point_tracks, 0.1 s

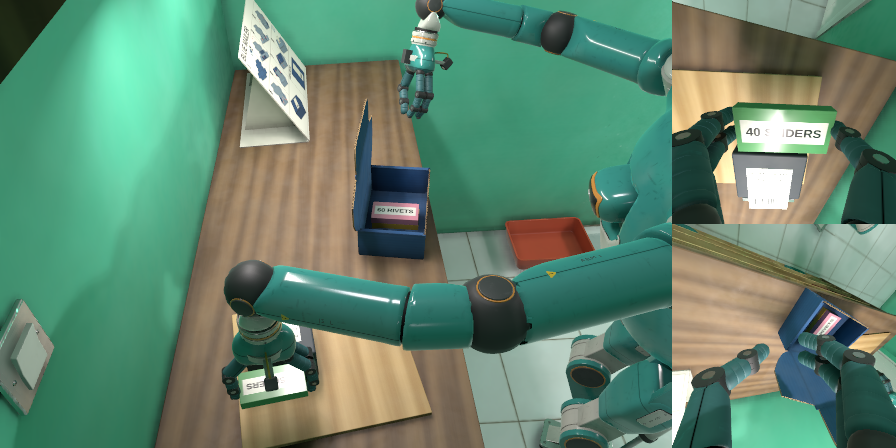R 175 -271 1363, -17 94 31, 39 35 -85, 32, tips 0 -25 145, 12 24 146, -12 23 147. L -99 252 904, 4 72 69, -98 15 -11, 100, tips 0 59 146, 12 -58 147, -12 -58 147. Base. Camera 907, -6 -73 -68
0: (419.7, 56.4, 1.325)
1: (403.6, 106.5, 1.384)
2: (414.5, 110.5, 1.341)
3: (0.000, -0.025, 0.145)
4: (0.012, 0.024, 0.146)
5: (-0.012, 0.023, 0.147)
10: (262.2, 338.9, 0.822)
11: (233.5, 390.8, 0.898)
12: (309.3, 376.7, 0.911)
13: (0.000, 0.059, 0.146)
14: (0.012, -0.058, 0.147)
15: (-0.012, -0.058, 0.147)
base: (0.000, 0.000, 0.000)

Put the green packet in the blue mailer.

0: (419.5, 56.8, 1.326)
1: (403.5, 106.9, 1.385)
2: (414.3, 110.9, 1.341)
3: (0.000, -0.025, 0.146)
4: (0.012, 0.024, 0.147)
5: (-0.012, 0.024, 0.147)
10: (260.9, 334.8, 0.815)
11: (237.2, 386.8, 0.892)
12: (304.2, 374.2, 0.903)
13: (0.000, 0.049, 0.147)
14: (0.012, -0.049, 0.148)
15: (-0.012, -0.050, 0.148)
